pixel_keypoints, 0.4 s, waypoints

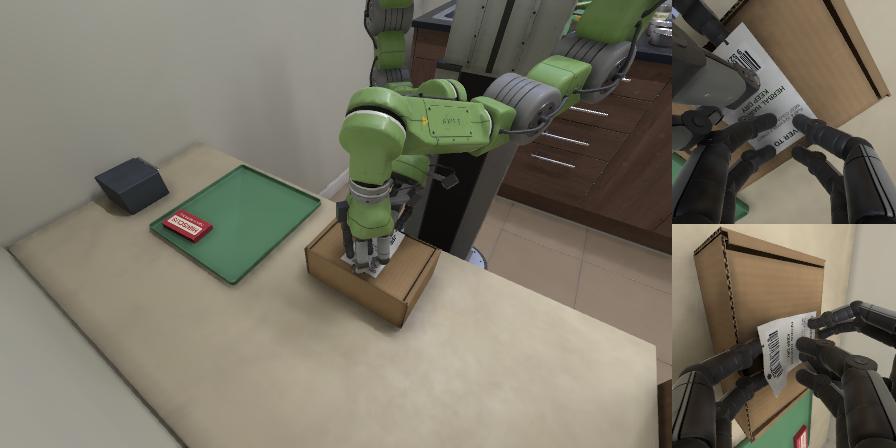R 94 5 598, -39 92 9, -41 -8 -91, 29, tips 18 -25 146, 18 19 146, -18 19 146, -18 -21 145. L 49 60 561, 0 72 69, 26 67 -70, 14, tips 18 15 147, 18 -15 146, -18 -16 146, -18 16 146. Base. Camera 542, -2 -70 -71

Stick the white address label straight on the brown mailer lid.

R572415503549501482546501526t500519494i500474488m500475490r500524491 L530480515530566506523540519t500501501i500491504m500497502r500500500 B500500500
